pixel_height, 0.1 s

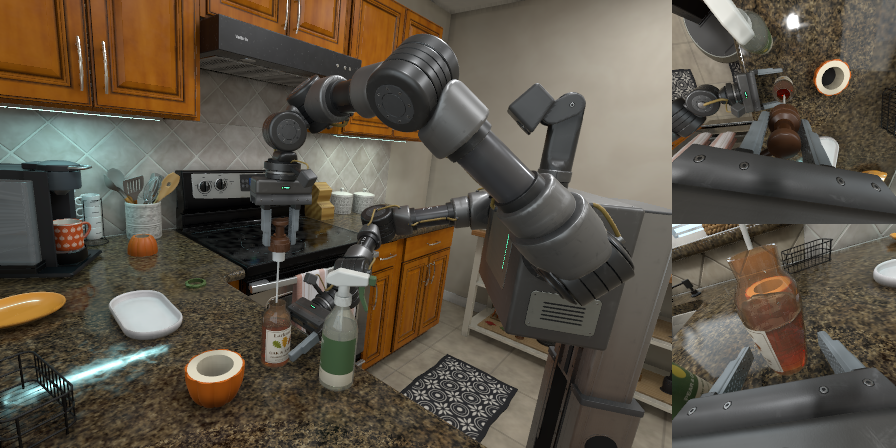R -88 443 703, -66 36 -66, -71 0 71, 90. L -98 202 693, 0 100 0, -89 0 -45, 41. Base. Camera 480, 2 23 97, 100 -8 0

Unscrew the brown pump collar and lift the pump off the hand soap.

R295329054501502498500 L279233287500500500490 B500500500
